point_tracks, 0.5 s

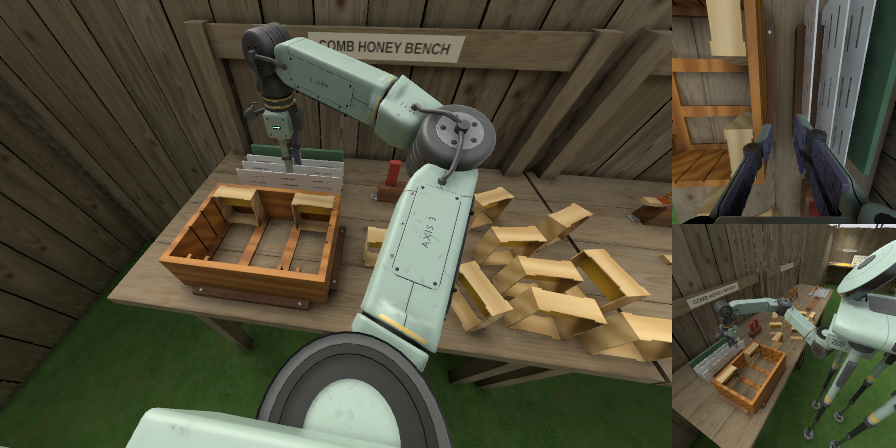R -120 -165 601, 1 62 79, 13 -78 61, 26. Base. Head 8 49. Camera 519, 0 -66 -75
0: (281.4, 117.1, 0.506)
1: (287.9, 166.8, 0.587)
2: (292.3, 156.2, 0.615)
base: (0.000, 0.000, 0.000)
head: (0.142, 0.850)

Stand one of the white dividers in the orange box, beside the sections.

0: (274.5, 112.6, 0.560)
1: (280.7, 159.6, 0.636)
2: (285.4, 150.8, 0.666)
